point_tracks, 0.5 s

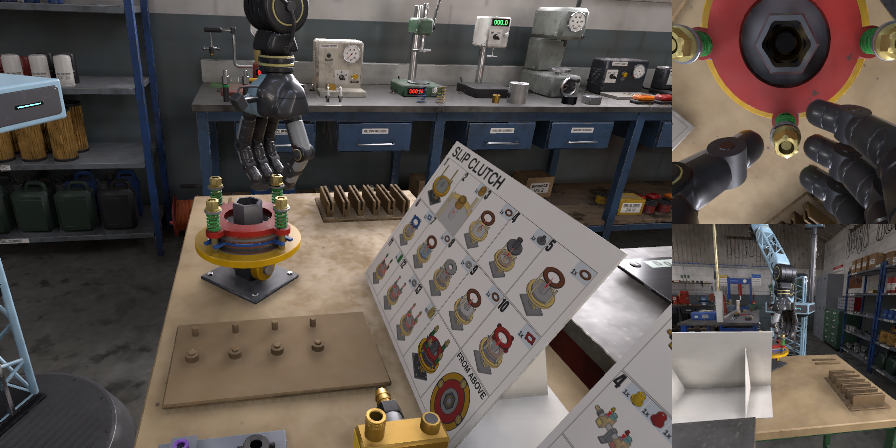R -107 -96 873, -4 91 41, -79 -28 55, 32, tips 0 -28 175, 30 25 178, 0 26 179, -30 25 178. Base. Camera 1308, 4 -91 -41
0: (276.0, 104.6, 0.824)
1: (287.0, 173.9, 0.858)
2: (266.9, 167.7, 0.887)
3: (0.000, -0.028, 0.175)
4: (0.030, 0.025, 0.178)
5: (0.000, 0.026, 0.179)
6: (-0.030, 0.025, 0.178)
base: (0.000, 0.000, 0.000)

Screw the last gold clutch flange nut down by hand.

0: (274.9, 104.2, 0.823)
1: (289.6, 169.7, 0.879)
2: (261.9, 171.1, 0.865)
